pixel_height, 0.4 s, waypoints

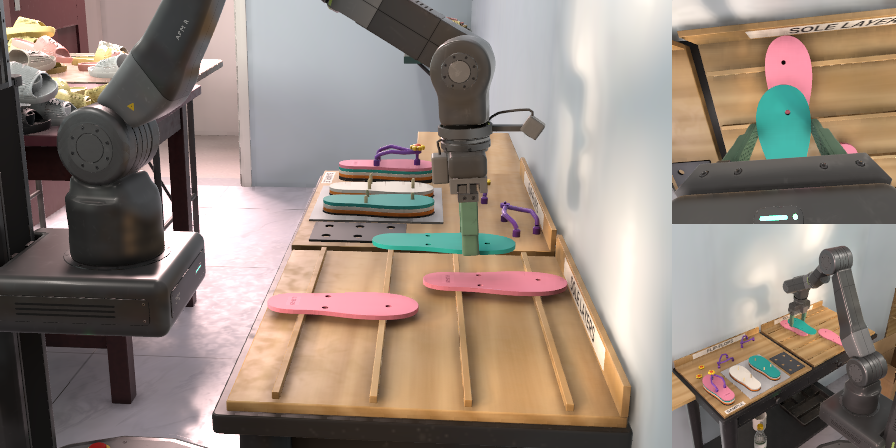R 175 377 1157, 7 100 -1, -10 -1 -100, 75. Base. Camera 459, 0 30 96, 100 1 0

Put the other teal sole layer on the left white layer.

R439203082501500500494 B500500500
